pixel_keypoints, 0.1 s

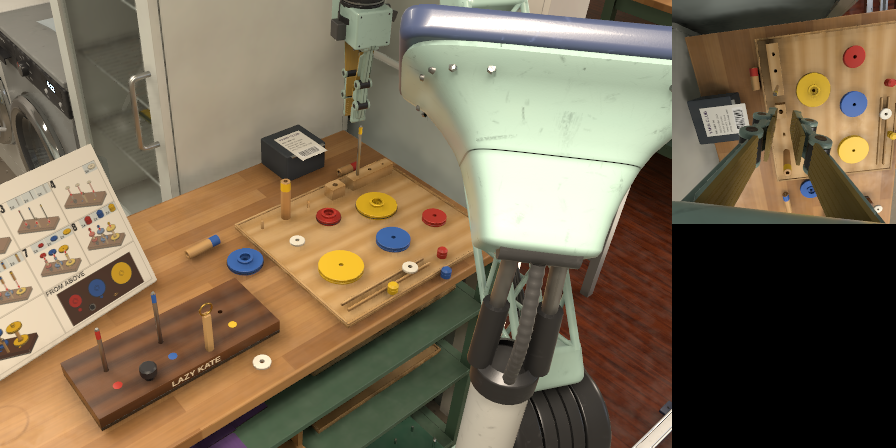R 41 -256 1591, -5 80 60, 42 56 -71, 22. Base. Camera 1012, 4 -79 -62

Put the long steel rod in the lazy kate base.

R528253519520321519529333519 B500500500
